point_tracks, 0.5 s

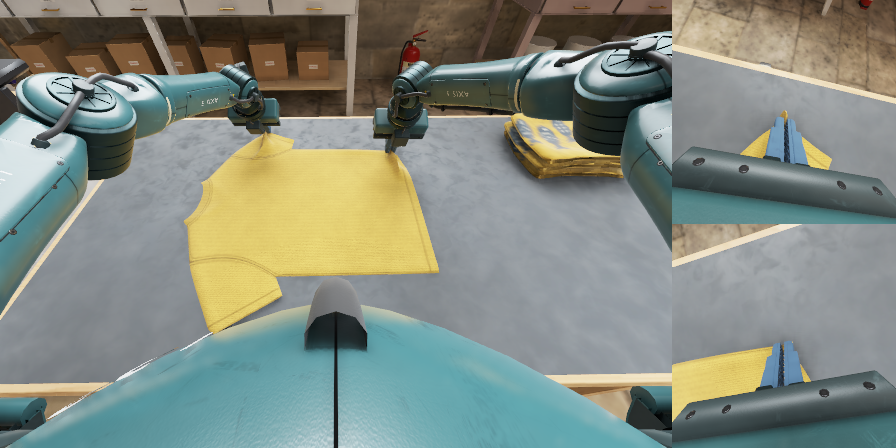R 138 -194 690, -1 26 97, 100 1 1, 4. L -190 -257 733, -1 3 100, 100 -1 1, 3. Base. Head 0 52. Camera 1282, 0 -62 -79
0: (401.2, 116.1, 0.574)
1: (385.0, 146.3, 0.690)
2: (394.3, 146.4, 0.690)
10: (250.8, 107.1, 0.613)
11: (268.7, 127.4, 0.733)
12: (260.0, 127.5, 0.733)
base: (0.000, 0.000, 0.000)
head: (0.000, 0.906)

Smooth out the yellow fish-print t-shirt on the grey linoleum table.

0: (403.1, 112.2, 0.553)
1: (386.9, 141.4, 0.670)
2: (395.1, 141.4, 0.670)
10: (244.7, 92.0, 0.571)
11: (264.7, 114.5, 0.691)
12: (255.6, 114.6, 0.691)
